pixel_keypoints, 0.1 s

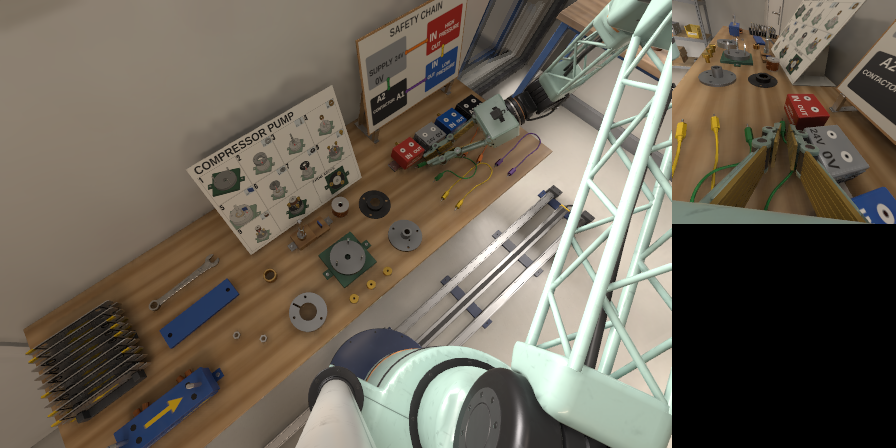R 316 -216 983, -80 44 41, -32 -89 32, 14. Base. Camera 840, 0 -40 -92

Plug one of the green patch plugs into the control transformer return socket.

R631370502597404504594396500 B500500500
